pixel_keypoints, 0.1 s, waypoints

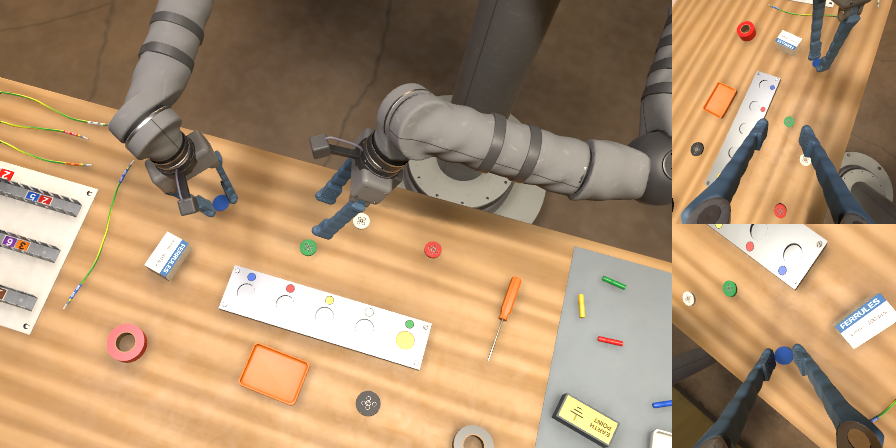R -202 -41 1184, 26 39 88, -86 51 2, 28. L -15 -18 1077, -47 46 76, 6 -84 54, 50. Camera 1147, -1 -36 -93

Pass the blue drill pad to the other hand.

R374433486421476480398491485 L528423500
